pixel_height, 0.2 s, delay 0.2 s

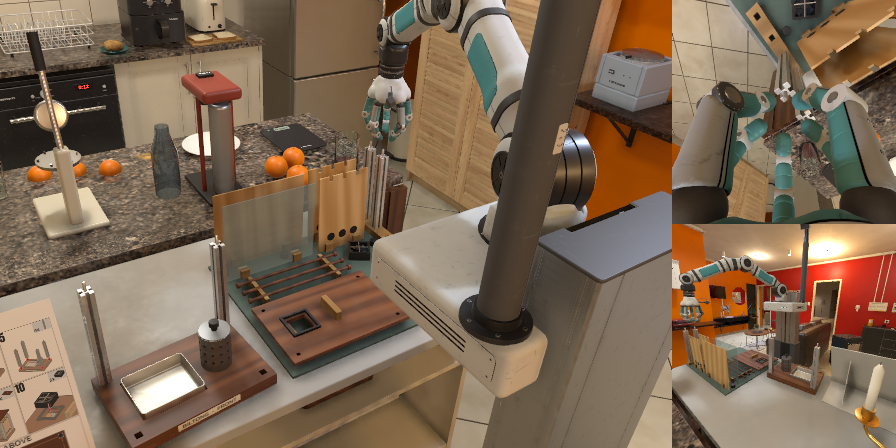R 155 622 1452, 0 100 0, -54 0 84, 37, tips 0 -27 146, 26 -9 147, 16 22 146, -16 22 146, -25 -8 146. Base. Camera 935, 2 53 85, 100 -5 0

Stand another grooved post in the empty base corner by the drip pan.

R384133309500500500499t500500500i500500500m500500500r500499500l500500500 B500500500
